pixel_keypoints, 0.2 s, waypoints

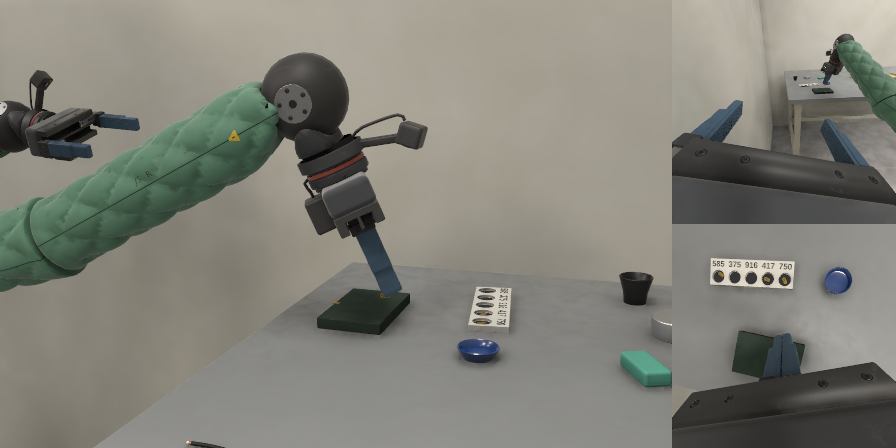R 55 60 784, 41 89 18, 4 18 -98, 0. L -364 -140 1203, 92 13 -38, -39 45 -80, 110. Camera 1093, -3 -98 -21

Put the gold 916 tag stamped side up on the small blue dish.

R525426515569574519574579520 L216360500247391500298348500
